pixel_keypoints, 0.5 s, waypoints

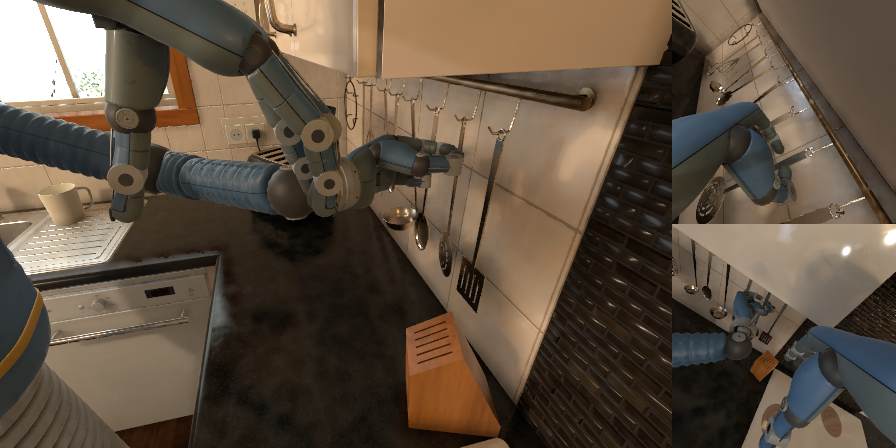R -112 -34 337, 2 87 48, 97 -13 18, 154, tips 26 -17 196, 37 167 199, 7 168 200, -22 168 194. L 223 -124 612, 100 2 -9, -9 39 -92, 15, tips 29 -46 176, 31 -104 179, 11 -70 119, -18 -65 106. Camera 611, -2 -87 -48

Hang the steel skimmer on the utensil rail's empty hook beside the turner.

R362252500 L547398501615401505612396497t500500500i500500500m500500500r500500501
